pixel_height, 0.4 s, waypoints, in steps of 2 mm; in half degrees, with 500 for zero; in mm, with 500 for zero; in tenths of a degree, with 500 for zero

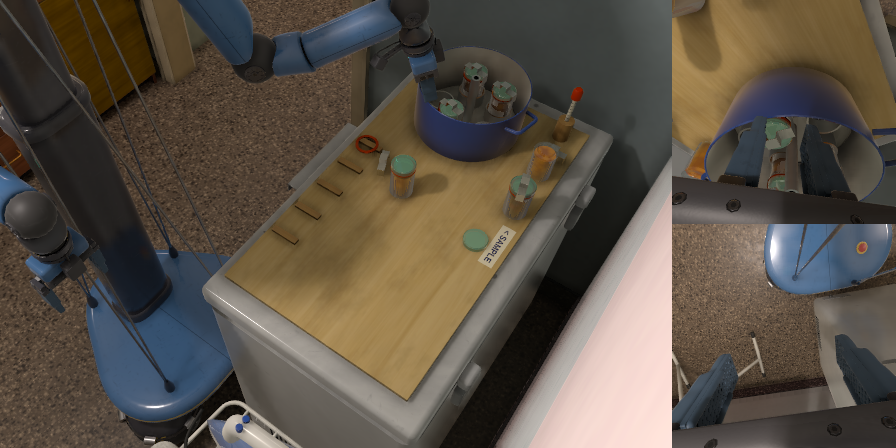R -490 1047 597, 0 100 0, 59 0 81, 94. L 190 981 1043, 26 96 4, -15 -1 99, 34. Base. Camera 2000, -1 82 57, 100 1 0

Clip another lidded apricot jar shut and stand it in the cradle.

R078284476500500500500 L384144467500547502500 B500500500
